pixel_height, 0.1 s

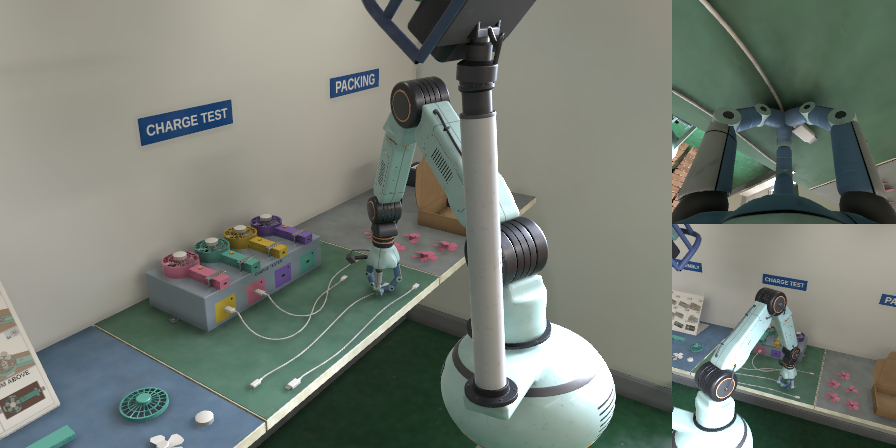R 121 796 1416, -1 100 1, 31 0 95, 0, tips 0 -6 132, 7 4 133, -5 3 133. Base. Camera 796, 0 38 92, 100 1 0

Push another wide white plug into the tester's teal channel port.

R380288010500500500522t500520482i474485471m525485471
